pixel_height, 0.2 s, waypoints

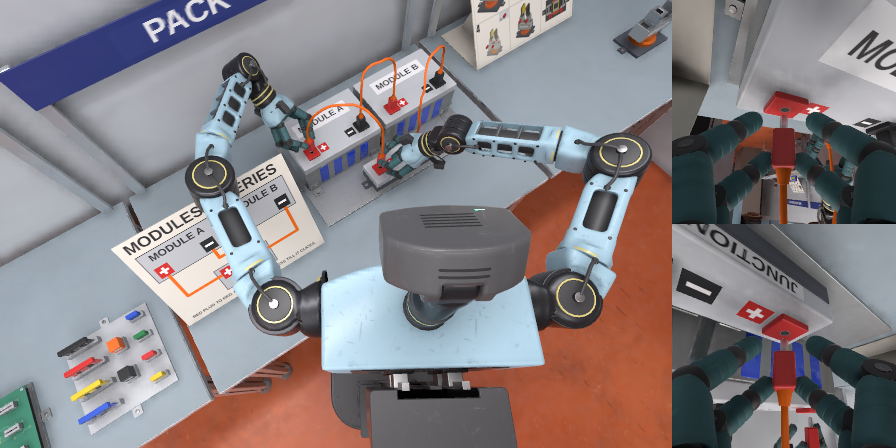R 92 901 554, -61 77 19, -30 0 -95, 33, tips 19 -24 131, 19 25 131, -19 15 130, -19 -15 130. L -132 833 579, 56 75 -35, 53 -1 85, 33, tips 19 24 131, 19 -24 131, -19 -15 130, -19 15 130. Base. Camera 1012, -5 92 38, 100 6 0

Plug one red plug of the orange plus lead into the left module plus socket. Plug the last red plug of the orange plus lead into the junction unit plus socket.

R388163092501500501501t500500500i500500500m500481491r500519491 L304144160500499501500i500500500m500519491r500481491 B500500500
